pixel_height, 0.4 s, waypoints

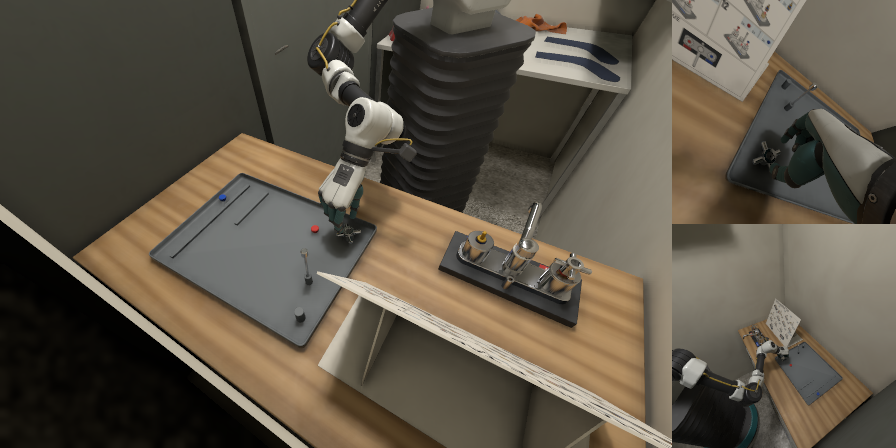R 1 525 453, 0 100 0, -58 0 -81, 22, tips 15 21 124, 15 72 126, 6 43 74, -10 40 66, -22 39 60. Base. Camera 589, -3 76 65, 100 4 0

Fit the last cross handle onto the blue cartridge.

R347230030500495501499t500499500i500500500m500500500r500500500l501500499 B500500500
